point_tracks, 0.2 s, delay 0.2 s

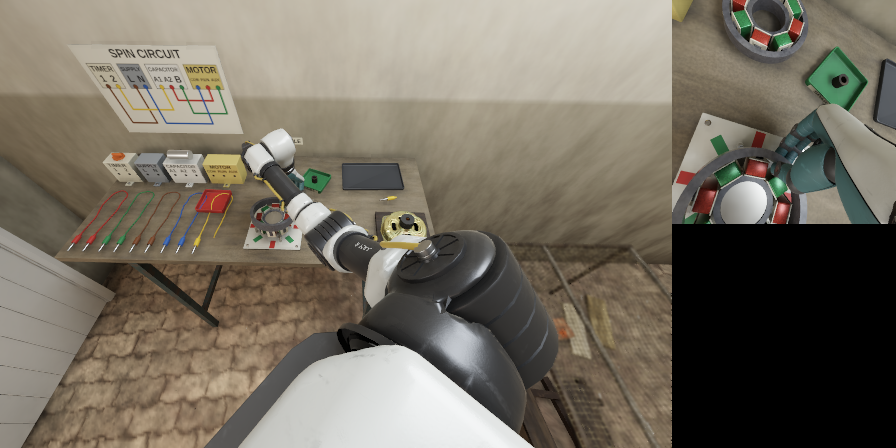R -175 -77 842, -18 88 44, 24 -40 89, 3, tips 15 38 124, 18 56 125, 3 56 124, -11 49 120, -27 53 110. Base. Head -49 52. Camera 685, 0 -61 -79
0: (285.9, 164.5, 0.789)
1: (281.0, 201.0, 0.832)
2: (283.9, 198.8, 0.852)
3: (0.015, 0.038, 0.124)
4: (0.018, 0.056, 0.125)
5: (0.003, 0.056, 0.124)
6: (-0.011, 0.049, 0.120)
7: (-0.027, 0.053, 0.110)
base: (0.000, 0.000, 0.000)
head: (-0.859, 0.908)

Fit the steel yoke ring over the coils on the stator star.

0: (283.8, 166.4, 0.780)
1: (280.8, 202.2, 0.834)
2: (283.3, 199.8, 0.851)
3: (0.019, 0.076, 0.103)
4: (0.020, 0.036, 0.116)
5: (0.004, 0.046, 0.120)
6: (-0.011, 0.048, 0.119)
7: (-0.027, 0.052, 0.110)
